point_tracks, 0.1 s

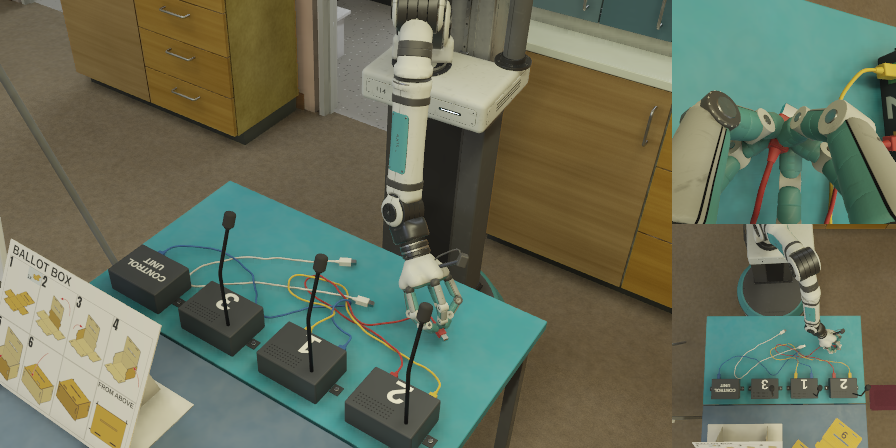R 210 209 1689, 29 96 -4, -96 29 -1, 12, tips 0 -13 140, 5 -3 137, 8 9 140, -5 16 142, -12 -10 141. Base. Camera 2053, -1 -78 -63
0: (420.5, 269.2, 1.694)
1: (445.2, 323.1, 1.689)
2: (430.5, 327.6, 1.689)
3: (0.000, -0.013, 0.140)
4: (0.005, -0.003, 0.137)
5: (0.008, 0.009, 0.140)
6: (-0.005, 0.016, 0.142)
7: (-0.012, -0.010, 0.141)
base: (0.000, 0.000, 0.000)

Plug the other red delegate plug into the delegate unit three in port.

0: (418.4, 266.6, 1.691)
1: (440.3, 321.6, 1.686)
2: (430.9, 324.4, 1.686)
3: (0.000, -0.007, 0.137)
4: (-0.002, 0.000, 0.132)
5: (-0.001, -0.002, 0.131)
6: (0.000, -0.002, 0.131)
7: (0.002, 0.002, 0.131)
